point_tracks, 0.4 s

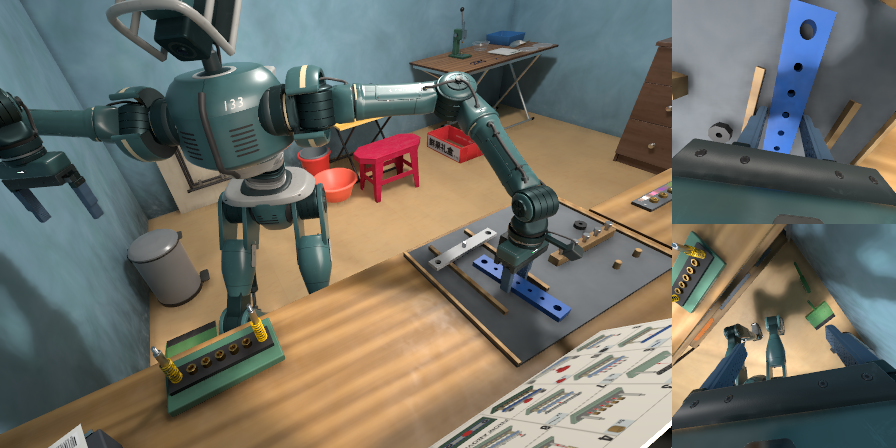R -533 -21 660, 13 79 60, -99 6 13, 110. L 402 127 747, 14 79 60, -84 41 -35, 46. Base. Camera 623, -13 -79 -60
0: (26.5, 157.8, 0.588)
1: (97.0, 210.3, 0.652)
2: (39.4, 214.4, 0.669)
10: (523.8, 238.8, 0.676)
11: (503.4, 286.4, 0.736)
12: (522.5, 272.6, 0.759)
base: (0.000, 0.000, 0.000)

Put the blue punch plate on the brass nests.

10: (523.8, 238.9, 0.676)
11: (505.7, 284.8, 0.738)
12: (520.2, 274.3, 0.756)
